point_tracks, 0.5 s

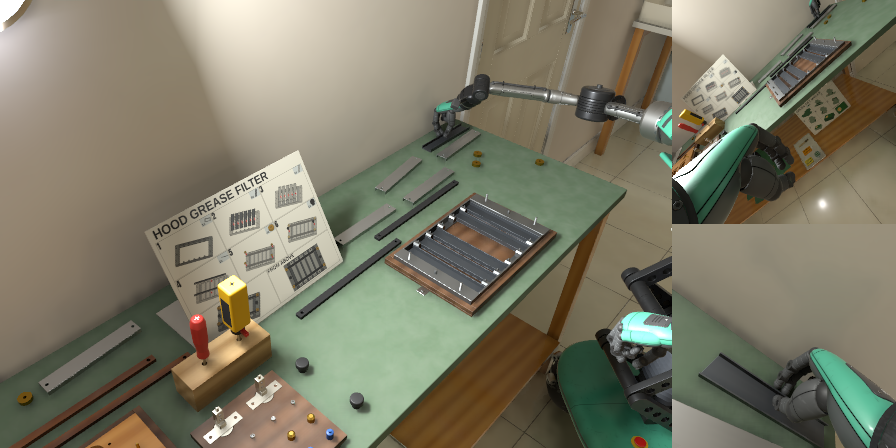R 357 -305 1957, 0 78 63, -71 -45 54, 6, tips 15 36 125, 24 58 126, 7 56 126, -10 40 66, -21 39 59. L 531 241 1052, -1 79 62, 66 47 -58, 8, tips 15 -35 124, 24 -58 125, 6 -59 125, -10 -40 66, -22 -39 59. Base. Camera 991, 1 -78 -62
0: (446.4, 98.9, 1.881)
1: (445.1, 133.0, 1.950)
2: (438.8, 130.2, 1.964)
3: (0.015, 0.036, 0.125)
4: (0.024, 0.058, 0.126)
5: (0.007, 0.056, 0.126)
6: (-0.010, 0.040, 0.066)
7: (-0.021, 0.039, 0.059)
10: (654.1, 310.7, 0.978)
11: (638.3, 361.8, 1.044)
12: (623.2, 352.3, 1.060)
13: (0.015, -0.035, 0.124)
14: (0.024, -0.058, 0.125)
15: (0.006, -0.059, 0.125)
16: (-0.010, -0.040, 0.066)
17: (-0.022, -0.039, 0.059)
base: (0.000, 0.000, 0.000)

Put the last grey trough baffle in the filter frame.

0: (446.3, 98.9, 1.881)
1: (444.2, 132.7, 1.952)
2: (439.4, 130.5, 1.963)
3: (0.016, 0.047, 0.122)
4: (0.023, 0.051, 0.124)
5: (0.006, 0.050, 0.124)
6: (-0.010, 0.040, 0.064)
7: (-0.021, 0.039, 0.057)
10: (653.8, 310.6, 0.978)
11: (638.1, 361.8, 1.044)
12: (623.0, 352.2, 1.060)
14: (0.024, -0.058, 0.126)
17: (-0.021, -0.039, 0.059)
